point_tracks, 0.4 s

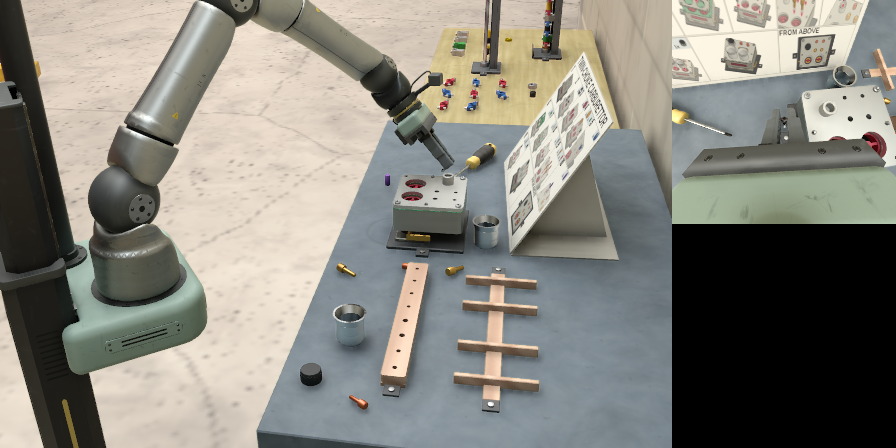R 223 -127 1595, 63 77 11, -26 35 -90, 9. Base. Camera 746, -4 -88 -47
0: (409.0, 113.1, 1.582)
1: (446.8, 158.0, 1.609)
2: (444.8, 162.0, 1.582)
base: (0.000, 0.000, 0.000)

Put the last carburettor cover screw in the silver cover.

0: (379.6, 122.4, 1.583)
1: (428.8, 156.8, 1.590)
2: (426.8, 160.0, 1.573)
